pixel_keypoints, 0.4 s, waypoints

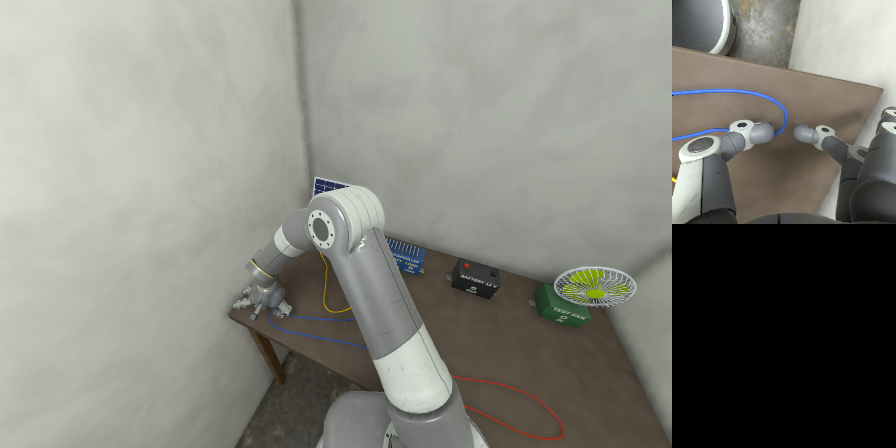R -248 327 846, -14 73 67, -95 -29 12, 24, tips 0 -25 158, 30 124 158, 0 22 160, -30 124 158. Base. Camera 1771, 0 -76 -65

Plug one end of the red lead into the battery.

R472589438478618445465618435t500500500i500501499m500501500r500501499 B500500500
